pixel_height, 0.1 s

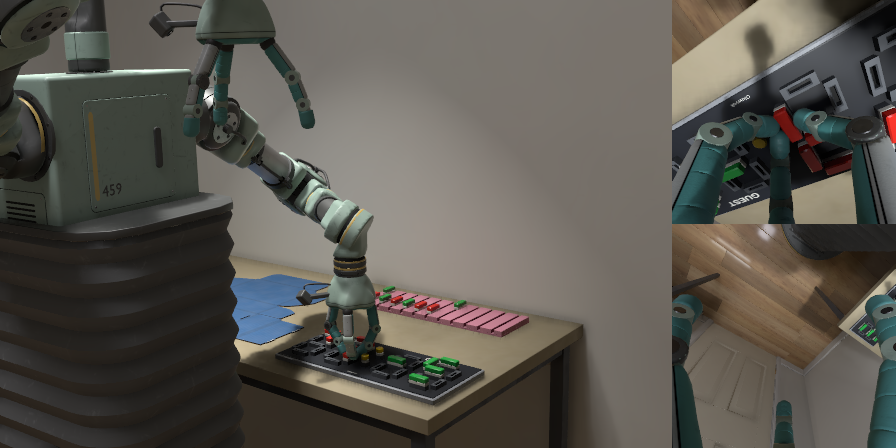R -119 83 1025, 0 100 0, 58 0 81, 142, tips 0 -82 147, 71 41 147, -71 41 147. L 12 552 1475, 0 100 0, -77 0 64, 12, tips 0 18 145, 8 -9 144, -8 -9 144. Base. Camera 590, -1 21 98, 100 3 0

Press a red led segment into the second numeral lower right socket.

R239118507 L352337060500500500515t500507501i510497502m489497501
